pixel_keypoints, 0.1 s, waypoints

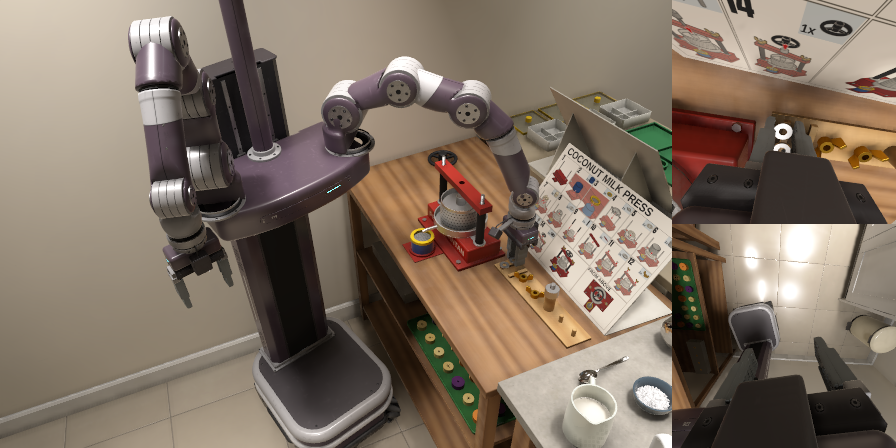R -254 128 1056, 11 78 62, -82 42 -38, 78. L 494 91 1468, 11 77 63, 31 57 -76, 25. Base. Camera 1831, -11 -77 -63

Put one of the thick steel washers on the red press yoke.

R354526501394578500348613500 L683486489680541496677534483 B500500500
